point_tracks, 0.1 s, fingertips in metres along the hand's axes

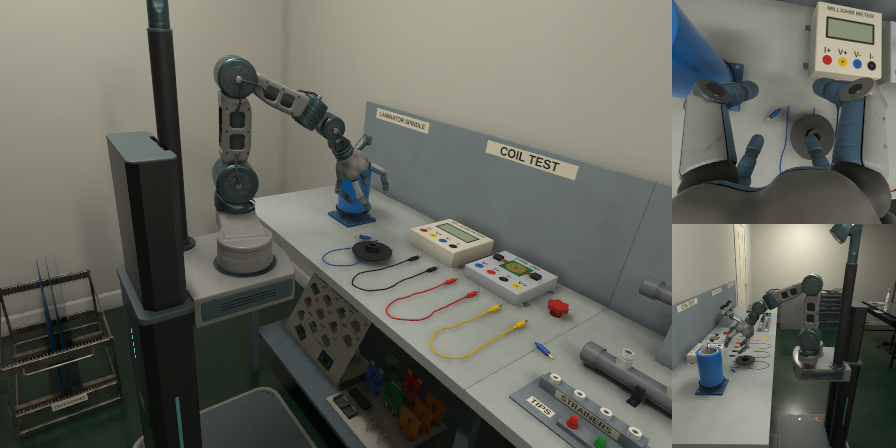R 97 -98 1399, 44 67 60, -2 67 -74, 97, tips 0 -57 158, 61 0 158, 0 59 158, -57 0 158. Base. Camera 649, 7 -91 -41
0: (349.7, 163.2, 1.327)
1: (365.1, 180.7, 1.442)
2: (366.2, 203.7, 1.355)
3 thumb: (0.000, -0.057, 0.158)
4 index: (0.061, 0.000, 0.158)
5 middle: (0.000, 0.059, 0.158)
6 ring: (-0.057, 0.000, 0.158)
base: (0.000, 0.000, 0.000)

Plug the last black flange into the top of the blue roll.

0: (355.1, 179.8, 1.296)
1: (373.7, 197.6, 1.403)
2: (369.1, 221.5, 1.325)
3 thumb: (0.000, -0.054, 0.158)
4 index: (0.057, 0.000, 0.158)
5 middle: (0.000, 0.054, 0.158)
6 ring: (-0.053, 0.000, 0.158)
